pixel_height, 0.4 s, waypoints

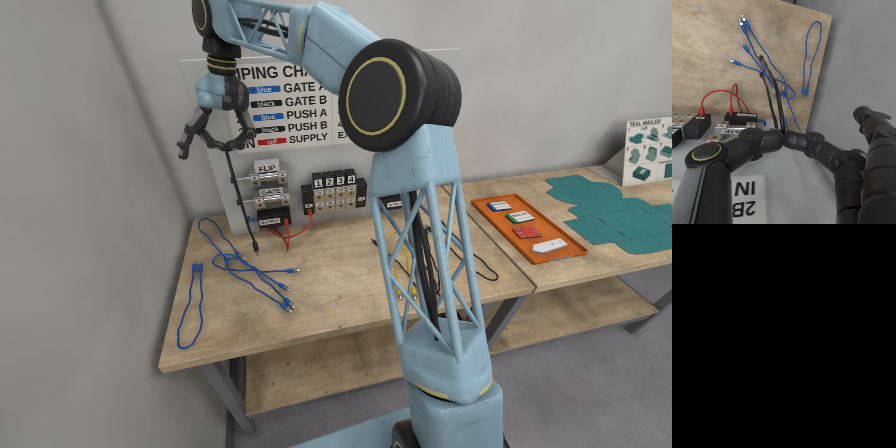R -282 321 682, -19 98 -7, -93 -20 -31, 0, tips 0 -12 159, 30 93 176, 0 8 162, -30 101 174. Base. Head -16 40. Camera 749, 0 64 77, 100 0 0

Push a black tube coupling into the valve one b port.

R224147429t500510493i500500500m500484489r500505497 B500500500
